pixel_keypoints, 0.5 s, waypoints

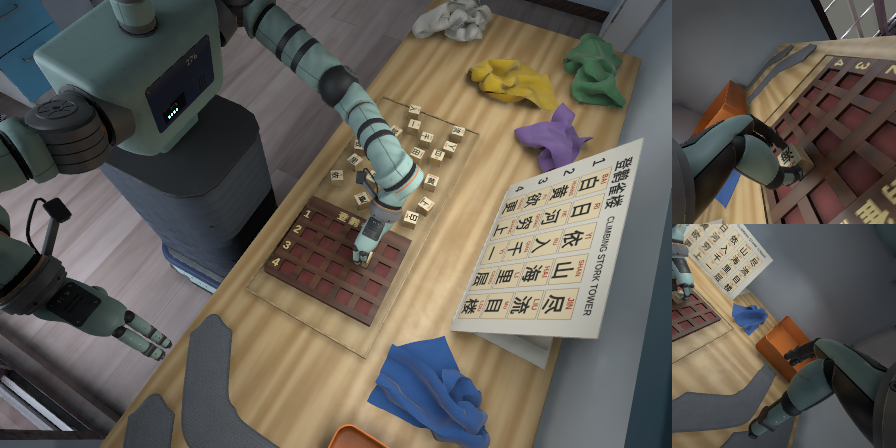R -261 133 496, 1 49 87, 87 42 -24, 81, tips 13 -10 103, 18 89 104, 3 90 105. L 60 66 839, 0 50 87, 48 -76 43, 14, tips 13 -22 104, 13 -59 105, 6 -38 52. Base. Camera 1580, -1 -48 -87

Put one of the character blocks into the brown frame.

R243608500269626500327681500t500500500i500500500m500500500 L530507513528540508524552515t500484496i503515496m500500500 B500500500
